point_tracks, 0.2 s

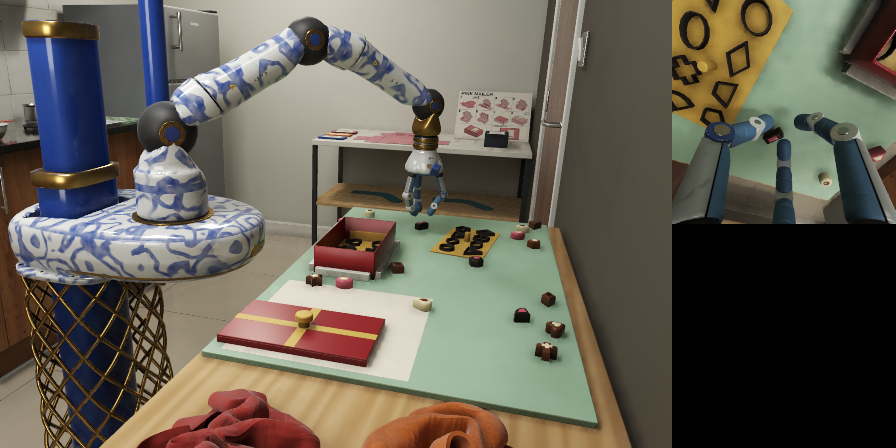R 210 -37 1342, -2 96 29, -92 -13 36, 28, tips 0 -22 147, 19 11 147, -19 11 147. Base. Camera 424, 2 -96 -29
0: (423.5, 159.6, 1.308)
1: (429.9, 209.1, 1.333)
2: (410.7, 206.8, 1.351)
3: (0.000, -0.022, 0.147)
4: (0.019, 0.011, 0.147)
5: (-0.019, 0.011, 0.147)
base: (0.000, 0.000, 0.000)

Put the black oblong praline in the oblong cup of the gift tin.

0: (423.2, 160.1, 1.349)
1: (429.9, 208.0, 1.374)
2: (411.2, 205.8, 1.393)
3: (0.000, -0.023, 0.147)
4: (0.020, 0.011, 0.147)
5: (-0.020, 0.011, 0.147)
